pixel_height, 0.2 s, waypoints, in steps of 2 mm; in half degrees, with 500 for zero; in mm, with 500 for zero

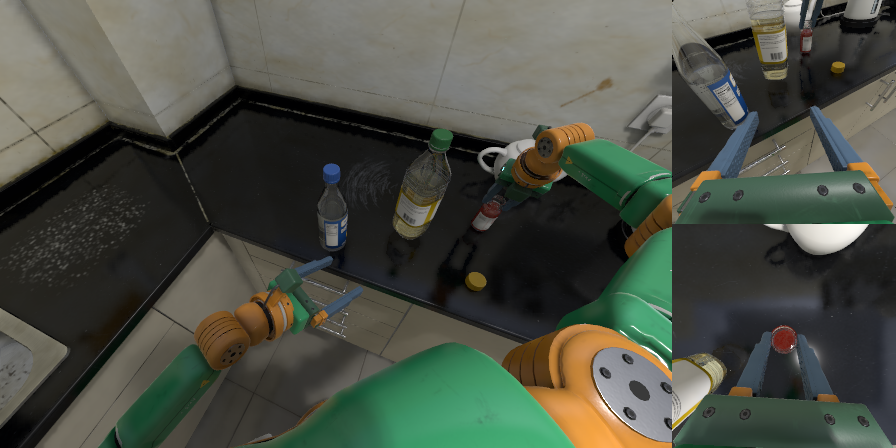R 375 460 412, 13 94 32, 87 4 -49, 34. L 8 457 221, 67 44 59, 66 0 -75, 72. Camera 1354, 0 80 60, 100 0 0

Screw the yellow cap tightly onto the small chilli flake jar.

R496200453500498499466 L340276449
